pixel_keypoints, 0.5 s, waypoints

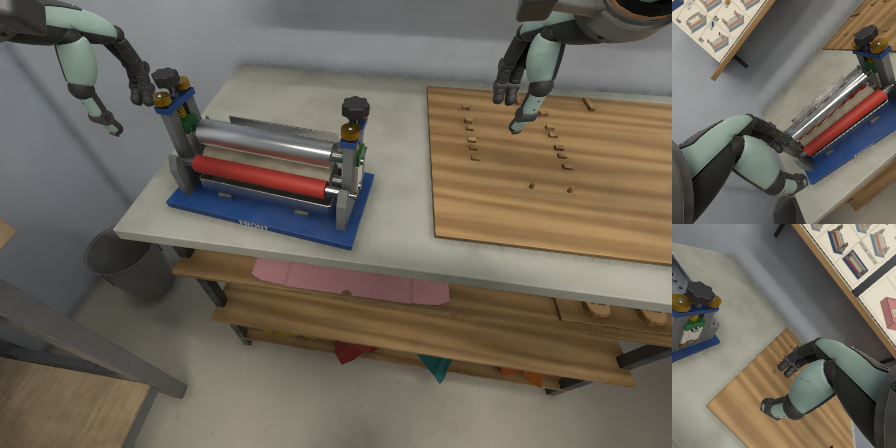R 186 -124 328, 0 62 78, 9 -78 62, 41, tips 12 12 104, 18 66 105, 4 66 106. L -219 -121 325, 0 62 79, -16 78 -61, 41, tips 13 -13 104, 18 -66 105, 3 -67 105. Base. Head 0 34. Camera 402, 0 -62 -78

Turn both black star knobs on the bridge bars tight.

R799123461727357470696308474t500500500i500500500m500500500 L203126480272360477305309490t500500500i500500500m500500500 B500500500
